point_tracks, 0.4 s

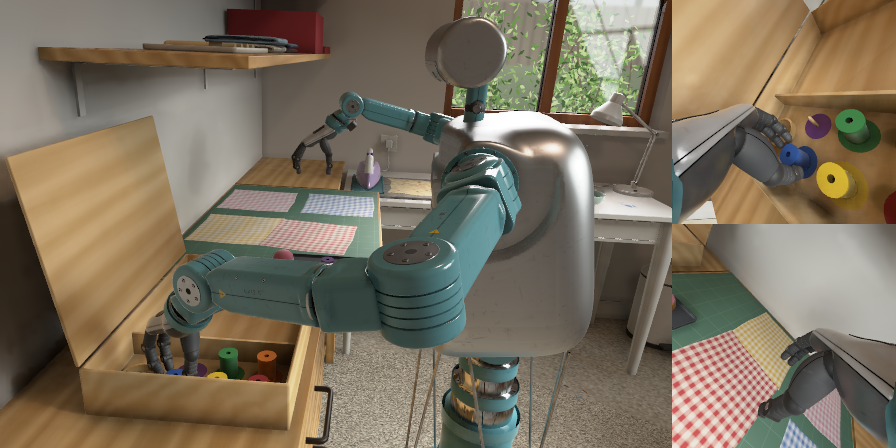R -67 -163 1517, -4 94 32, -100 -3 -4, 73, tips 15 3 125, 21 91 125, 4 91 125. L -249 230 781, -4 95 32, 81 22 -54, 40, tips 15 -19 125, 24 -74 125, 6 -74 125. Base. Camera 532, 4 -95 -32
0: (313.6, 128.7, 1.478)
1: (328.0, 169.4, 1.519)
2: (297.1, 168.3, 1.515)
3: (0.015, 0.003, 0.125)
4: (0.021, 0.091, 0.125)
5: (0.004, 0.091, 0.125)
10: (169.4, 302.5, 0.743)
11: (186.9, 379.3, 0.765)
12: (162.2, 364.7, 0.797)
13: (0.015, -0.019, 0.125)
14: (0.024, -0.074, 0.125)
15: (0.006, -0.074, 0.125)
base: (0.000, 0.000, 0.000)

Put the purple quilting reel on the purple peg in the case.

0: (313.7, 128.7, 1.478)
1: (328.0, 169.3, 1.519)
2: (297.1, 168.3, 1.515)
3: (0.015, 0.004, 0.125)
10: (176.5, 260.2, 0.749)
11: (193.2, 337.8, 0.771)
12: (169.4, 324.4, 0.805)
13: (0.015, -0.019, 0.124)
15: (0.006, -0.075, 0.125)
